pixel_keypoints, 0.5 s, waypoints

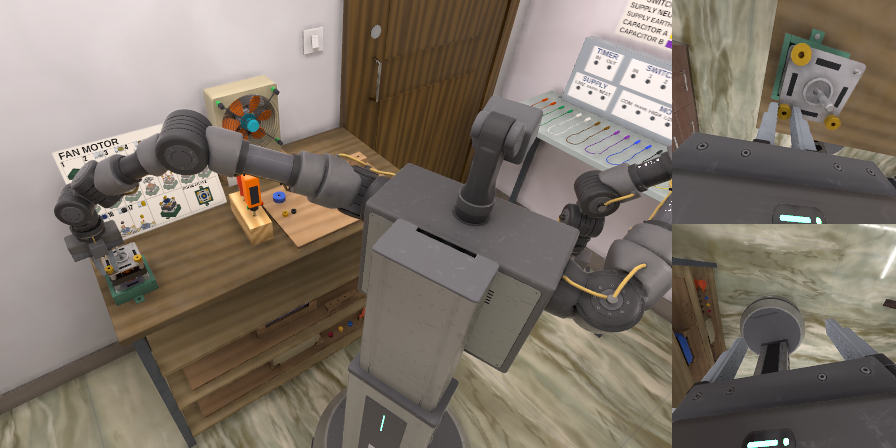R 560 145 1118, -3 74 68, 81 41 -42, 110. L -574 109 1072, -3 74 68, 81 -38 45, 19. Base. Camera 1762, 2 -74 -67

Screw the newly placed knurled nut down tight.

R728533500 L256511500280559498267566503 B500500500
